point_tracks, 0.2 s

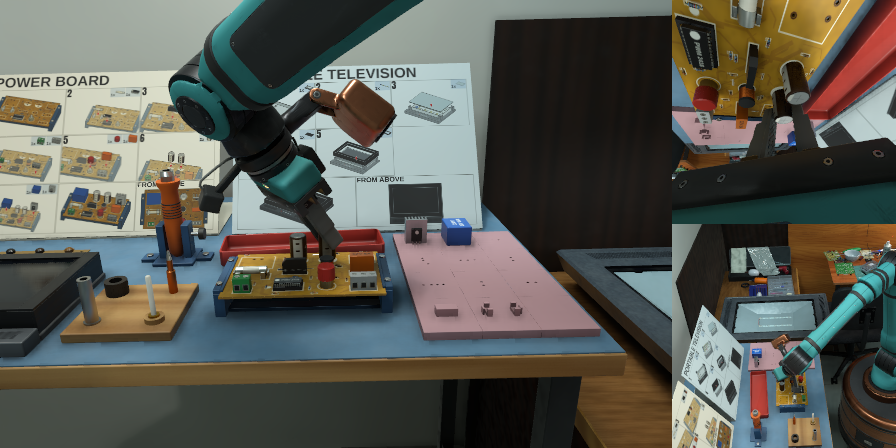R -13 14 649, 49 69 54, -51 -27 81, 21. Camera 283, -2 -94 -33
0: (274.2, 163.4, 0.585)
1: (333.3, 238.2, 0.632)
2: (317.7, 229.2, 0.665)

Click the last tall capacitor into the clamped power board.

0: (275.9, 170.7, 0.588)
1: (332.1, 243.3, 0.640)
2: (320.9, 236.7, 0.664)
